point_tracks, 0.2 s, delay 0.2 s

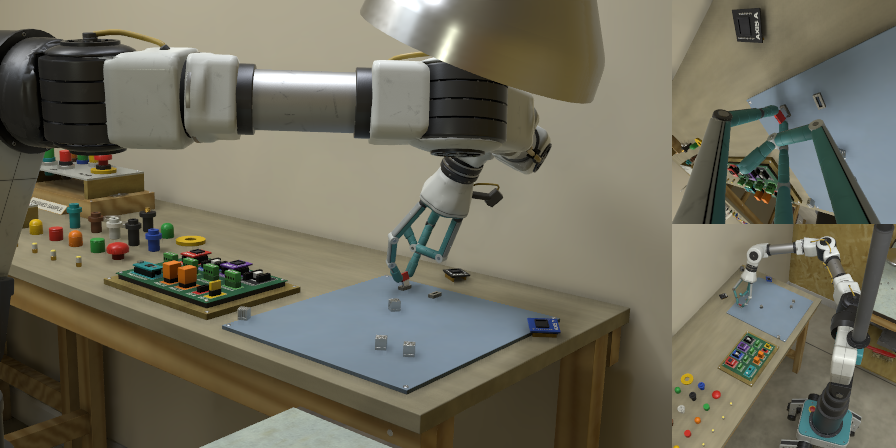R 117 85 1438, -32 79 52, -23 47 -85, 38, tips 0 -16 200, -38 -22 122, -13 7 200. Base. Camera 418, 2 -98 -22
0: (435.8, 216.5, 1.376)
1: (410.4, 266.4, 1.463)
2: (404.6, 285.0, 1.414)
3: (0.000, -0.016, 0.200)
4: (-0.038, -0.022, 0.122)
5: (-0.013, 0.007, 0.200)
base: (0.000, 0.000, 0.000)

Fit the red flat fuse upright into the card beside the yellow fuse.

0: (437.5, 219.2, 1.374)
1: (408.8, 269.6, 1.456)
2: (404.0, 283.3, 1.420)
3: (0.000, -0.009, 0.198)
5: (-0.006, -0.002, 0.196)
